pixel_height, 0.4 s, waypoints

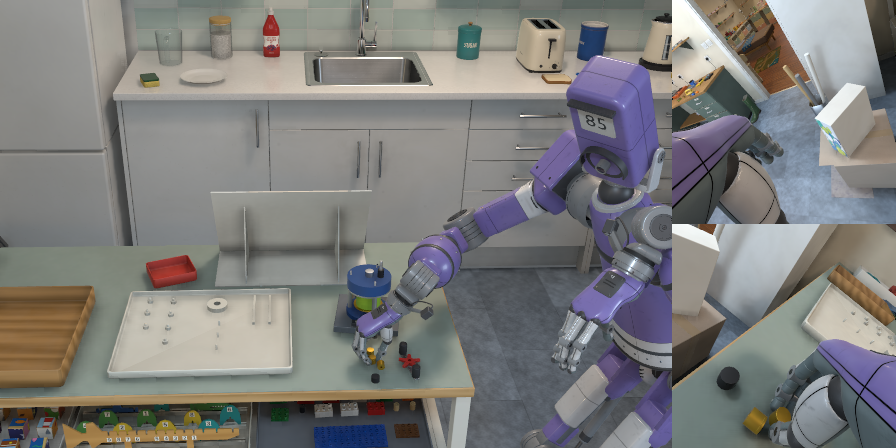R 105 1154 1517, 0 100 0, -99 0 -17, 9, tips 14 35 124, 24 58 125, 7 59 125, -10 43 56. L 413 772 1051, 0 100 0, 83 0 56, 96, tips 15 12 123, 21 -106 124, 4 -106 125, -13 -107 122. Base. Camera 1169, 1 47 88, 100 -2 0

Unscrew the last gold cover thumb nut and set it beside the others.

R372357014500500500501t500499500i500501500m500501500r500500500 L584345397 B500500500
